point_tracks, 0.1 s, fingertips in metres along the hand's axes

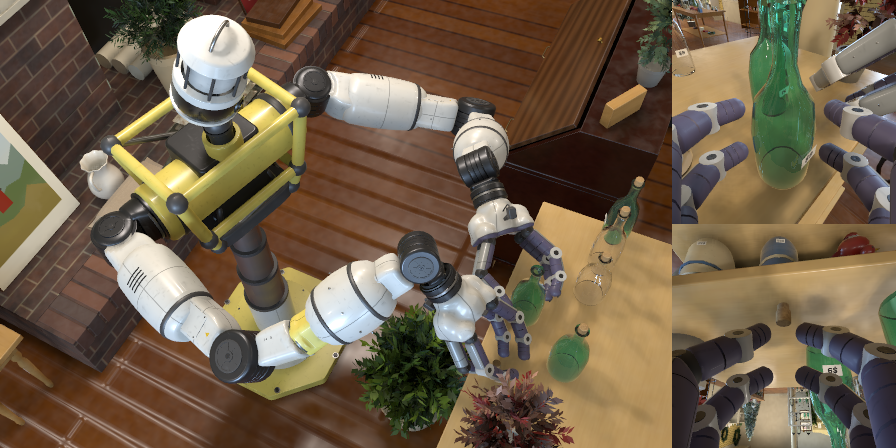R 378 302 1464, 62 70 36, 56 -71 42, 28, tips 29 -27 235, 29 27 235, -29 27 235, -29 -27 235. L 443 169 1533, 28 92 -28, -96 26 -8, 91, tips 29 59 234, 29 -58 234, -29 -58 234, -29 58 234. Camera 1474, -9 -56 -82
0: (475.5, 324.4, 1.421)
1: (500.1, 367.8, 1.454)
2: (509.8, 350.6, 1.474)
3 thumb: (0.029, -0.027, 0.235)
4 index: (0.029, 0.027, 0.235)
5 middle: (-0.029, 0.027, 0.235)
6 ring: (-0.029, -0.027, 0.235)
10: (507.4, 247.5, 1.566)
11: (502.9, 302.1, 1.528)
12: (547.7, 289.0, 1.537)
13 thumb: (0.029, 0.059, 0.234)
14 index: (0.029, -0.058, 0.234)
15 middle: (-0.029, -0.058, 0.234)
16 ring: (-0.029, 0.058, 0.234)

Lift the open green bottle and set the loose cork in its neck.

0: (475.5, 324.8, 1.424)
1: (499.4, 368.2, 1.457)
2: (509.1, 351.0, 1.478)
10: (507.3, 247.5, 1.566)
11: (502.8, 302.1, 1.528)
12: (547.7, 289.0, 1.537)
14 index: (0.029, -0.059, 0.234)
15 middle: (-0.029, -0.059, 0.234)
16 ring: (-0.029, 0.059, 0.234)
